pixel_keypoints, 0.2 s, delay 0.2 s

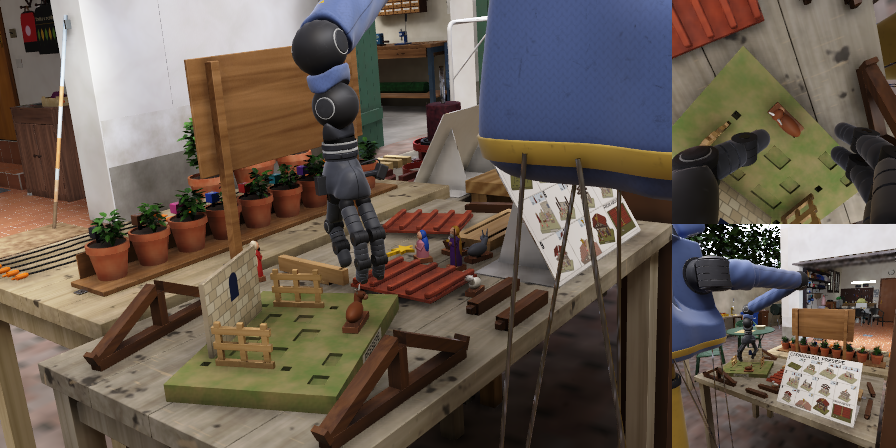R 27 61 1305, 10 96 24, 41 18 -89, 74, tips 0 -28 176, 15 68 178, -15 68 178. Base. Camera 554, -9 -96 -26

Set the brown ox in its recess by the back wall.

R510448507517536512517562503t500501500i500500499m500500500 B500500500
